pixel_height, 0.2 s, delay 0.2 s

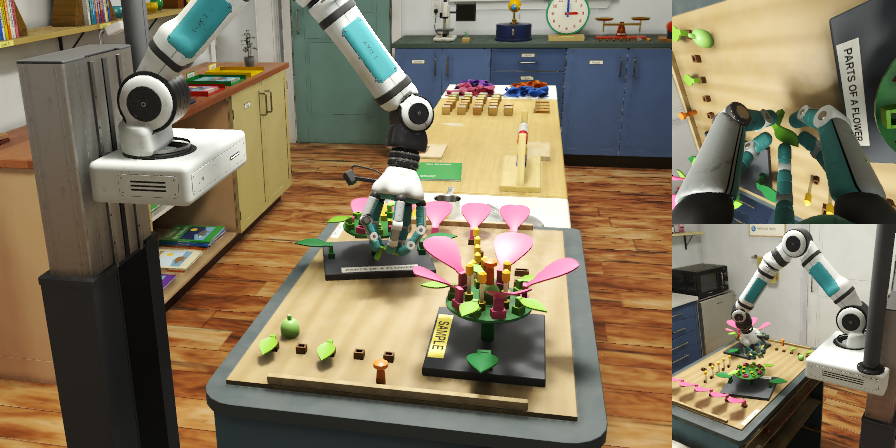R 85 530 1383, -20 92 -33, 91 30 30, 36, tips 0 -26 146, 22 -7 145, 16 21 146, -14 21 147, -23 -7 145. Base. Camera 634, -1 33 94, 100 3 0

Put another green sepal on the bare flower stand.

R401214137487534489484t500503499i500500500m498497499r501499500l500500500 B500500500
